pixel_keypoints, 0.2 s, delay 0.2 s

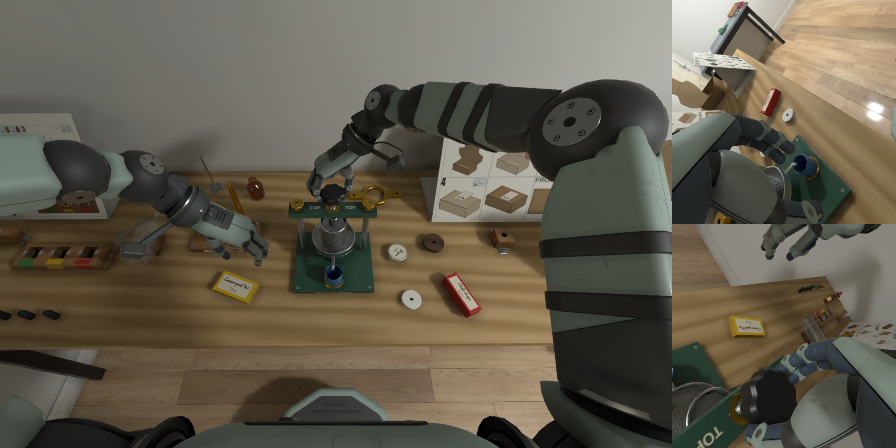R -7 -67 600, 0 58 81, -97 20 -14, 46, tips 12 10 105, 20 69 105, 6 68 105, -8 34 53. L -168 59 506, 0 59 81, -100 -8 6, 46, tips 12 -10 104, 20 -68 105, 5 -69 105, -8 -34 55. Base. Head 0 54. Camera 695, 0 -58 -81

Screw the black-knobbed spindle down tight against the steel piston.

R495385498505461476487444522t503524495i498487498m499487497r500500497 L384486498389546498423549499t500500500i500500500m500501500r500500500 B500500500 E500499
